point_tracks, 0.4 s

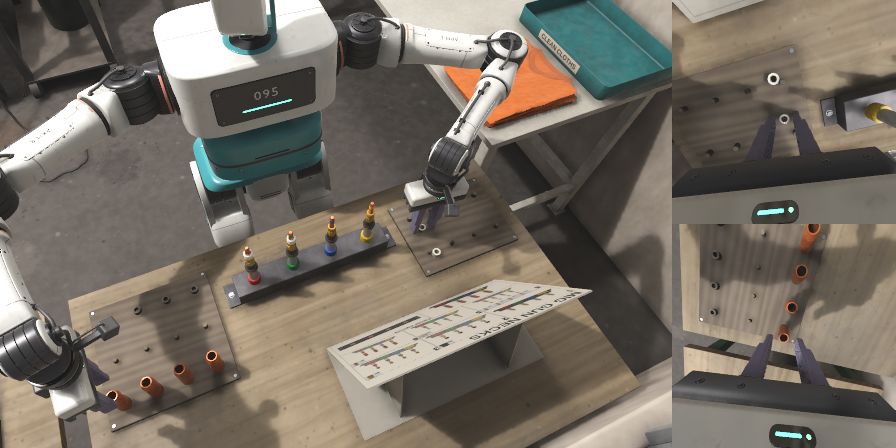R -407 296 840, -3 52 85, 49 75 -44, 42. L 208 4 1144, -3 52 86, -96 23 -18, 32. Base. Camera 991, 3 -52 -85
0: (73.7, 374.8, 0.737)
1: (98.4, 375.9, 0.854)
2: (108.3, 407.9, 0.827)
10: (432.4, 196.2, 1.041)
11: (411.8, 227.1, 1.139)
12: (431.9, 222.0, 1.149)
base: (0.000, 0.000, 0.000)

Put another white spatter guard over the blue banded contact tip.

10: (431.9, 197.3, 1.045)
11: (411.5, 228.1, 1.143)
12: (431.4, 223.0, 1.153)
